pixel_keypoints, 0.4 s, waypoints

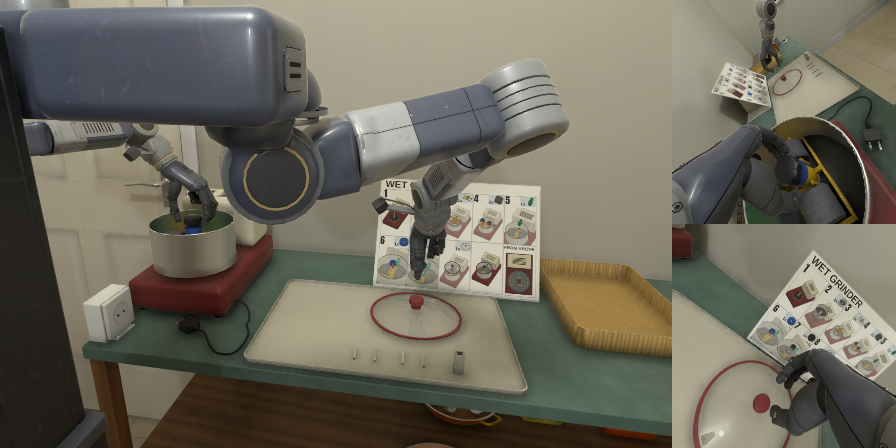R 184 102 984, -2 95 32, 17 -32 93, 30, tips 15 24 124, 24 69 125, 6 69 125, -10 40 66, -22 39 60. L -353 -16 1072, -2 95 32, -100 -4 4, 53, tips 15 -13 124, 23 -81 126, 6 -81 125, -10 -40 66, -22 -39 60. Base. Camera 542, 1 -95 -32

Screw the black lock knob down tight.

R584490500580574497580558503t500500500i500501500m500500500r500500500l500500500 L352416499344492480370485518t500500500i500500500m500500500r500500500l500500499 B500500500
